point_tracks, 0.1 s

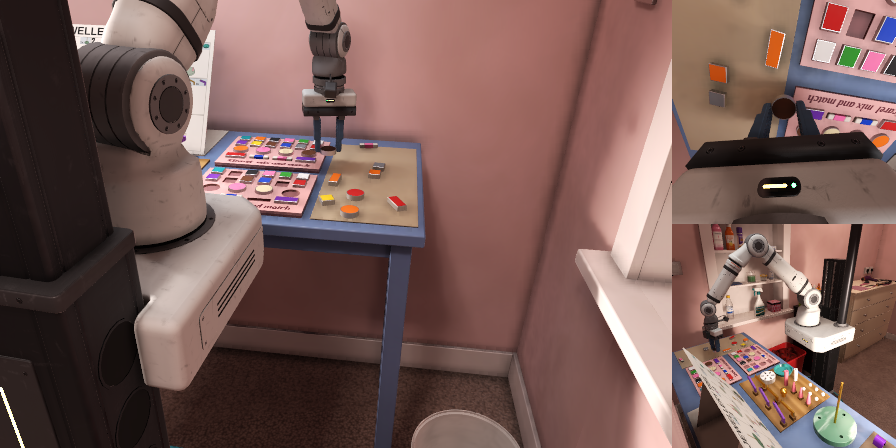R -17 -173 1160, -2 88 47, -99 4 -13, 35. Base. Camera 1229, 2 -88 -47
0: (328.1, 90.3, 1.104)
1: (339.5, 144.5, 1.163)
2: (314.9, 145.0, 1.156)
base: (0.000, 0.000, 0.000)

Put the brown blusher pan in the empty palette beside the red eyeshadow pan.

0: (315.7, 95.9, 1.061)
1: (326.7, 152.0, 1.120)
2: (303.9, 152.5, 1.114)
